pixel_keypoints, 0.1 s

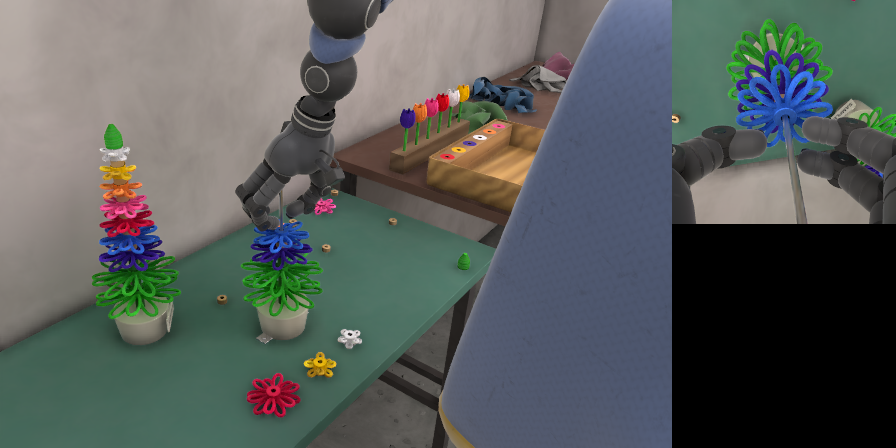R -92 -10 954, -31 73 60, -75 20 -63, 26, tips 0 -26 158, 15 24 160, -15 23 160. Camera 674, 3 -87 -49

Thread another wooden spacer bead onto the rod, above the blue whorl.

R463400500453486498432493501t500501500i500501500m500500500
